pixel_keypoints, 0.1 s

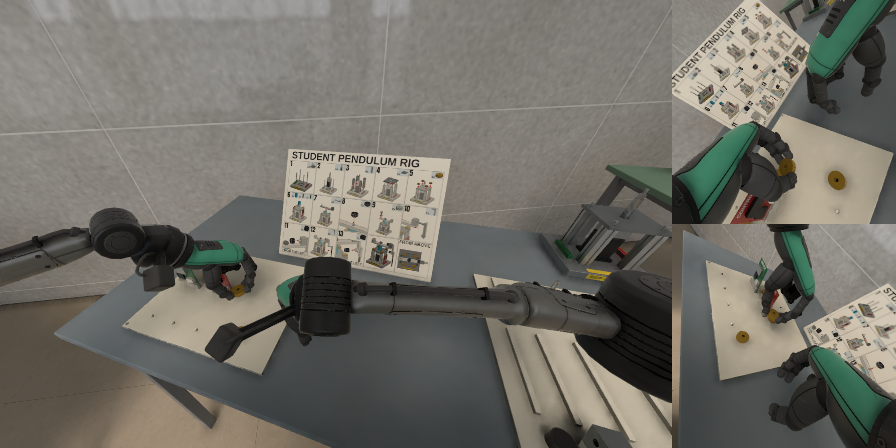R -67 184 405, 2 82 57, -48 -49 73, 38, tips 15 20 125, 24 74 126, 6 73 125, -10 40 66, -21 39 60. L -201 134 460, 3 82 57, -72 41 -55, 17, tips 16 -30 124, 24 -61 125, 6 -62 125, -10 -41 57, -22 -41 52. Base. Head 6 21. Camera 1208, -3 -82 -57

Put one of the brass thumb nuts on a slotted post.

R430578502447665508439630498t500500500m500500500r500500500l501500499 L364504455381581470392572453t501485496i499508498m501507497r500499499l500500500 B500500500
